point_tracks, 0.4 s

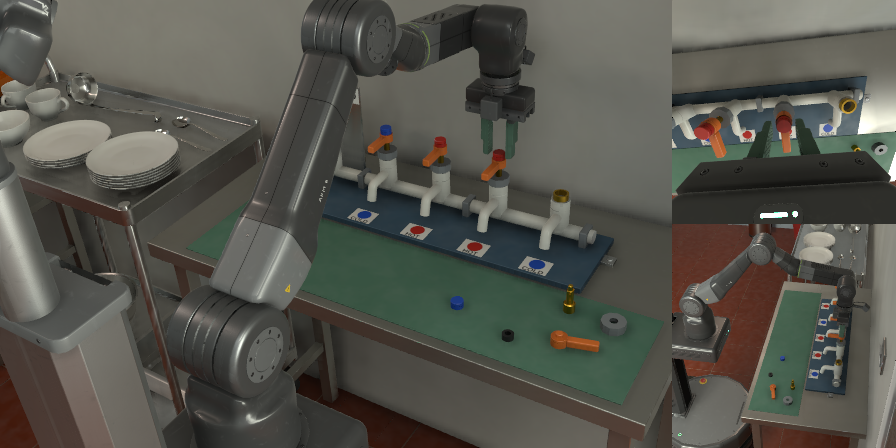R 294 -136 1485, 9 83 55, 82 25 -52, 32. Base. Camera 894, -9 -83 -55
0: (499.2, 86.2, 1.419)
1: (484.6, 144.7, 1.498)
2: (511.4, 150.6, 1.471)
base: (0.000, 0.000, 0.000)

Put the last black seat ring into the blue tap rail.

0: (499.3, 84.6, 1.417)
1: (484.6, 143.3, 1.496)
2: (511.5, 149.2, 1.469)
